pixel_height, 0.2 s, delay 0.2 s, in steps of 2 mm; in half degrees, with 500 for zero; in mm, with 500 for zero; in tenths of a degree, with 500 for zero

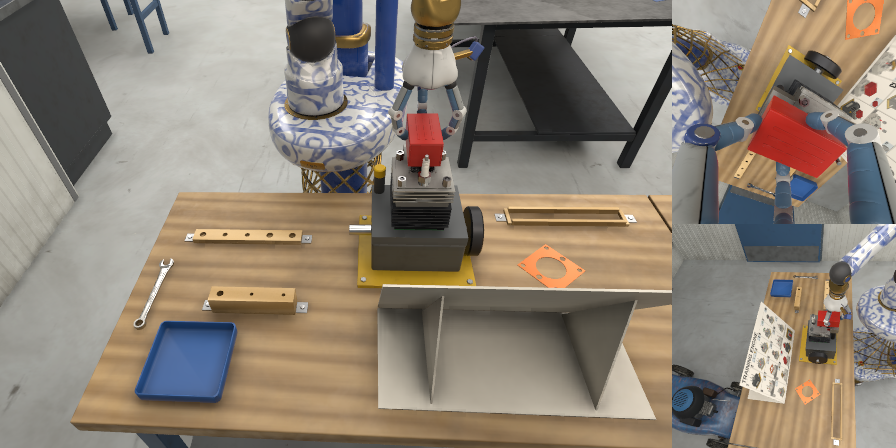R 136 436 684, 0 100 0, -6 0 -100, 58, tips 0 -36 146, 33 18 146, -33 18 146. Base. Camera 1450, -3 70 71, 100 4 0

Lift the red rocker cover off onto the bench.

R423097536500498500485t500520493i471487488m529487488 B500500500
